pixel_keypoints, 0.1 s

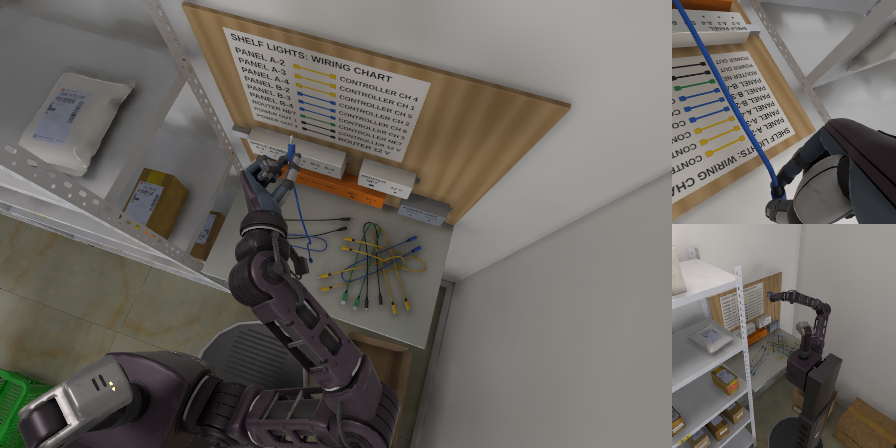R -72 -103 560, 55 -81 21, -76 -37 53, 2, tips 8 27 104, 14 45 105, 5 38 55, -8 36 48, -18 35 43. Base. Camera 1977, 1 -33 -94

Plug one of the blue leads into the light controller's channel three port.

R408493500457403502450400498t502508498i501492497m500500500r500501500l500500500 B500500500
